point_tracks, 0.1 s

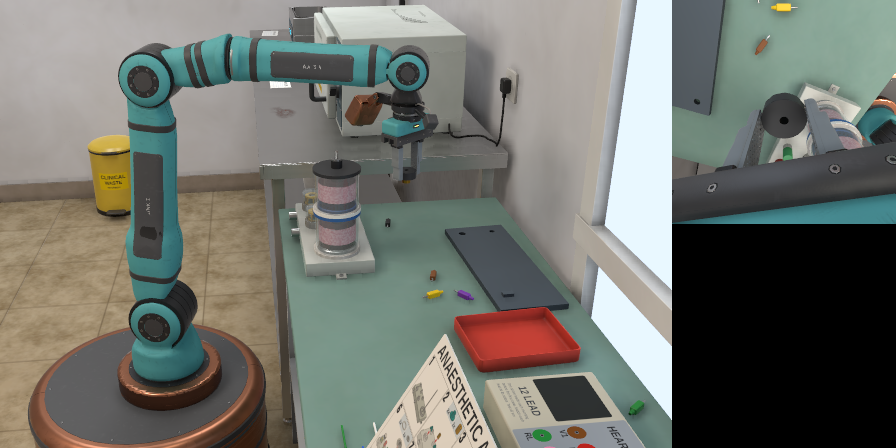R 153 -114 1690, 2 91 41, -75 28 -60, 43. Base. Camera 849, -1 -91 -41
0: (406.8, 116.5, 1.641)
1: (415.7, 166.7, 1.709)
2: (395.4, 173.8, 1.671)
base: (0.000, 0.000, 0.000)

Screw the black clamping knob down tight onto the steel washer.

0: (377.0, 93.8, 1.648)
1: (382.1, 143.9, 1.721)
2: (370.3, 151.7, 1.675)
